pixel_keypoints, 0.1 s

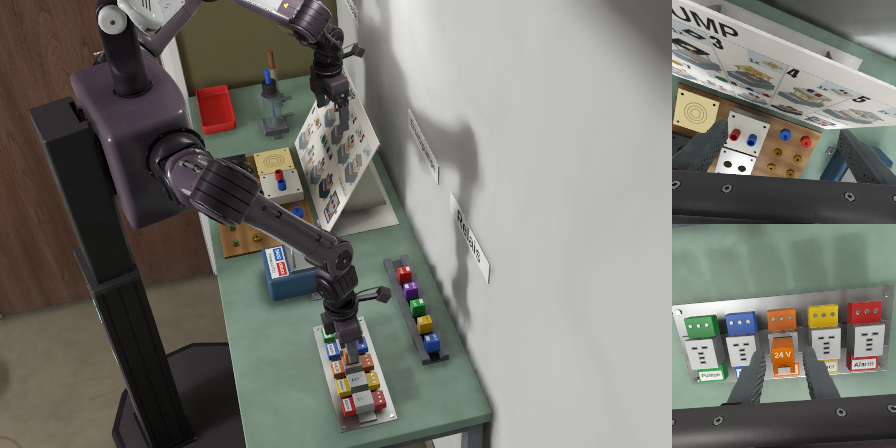R 31 259 1763, 15 72 68, 22 64 -73, 37. L -9 -269 2066, 7 74 67, 48 57 -67, 110. Base. Camera 1451, -7 -74 -67

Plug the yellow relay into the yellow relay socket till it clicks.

R508615494 L492272500508354500483316500 B500500500
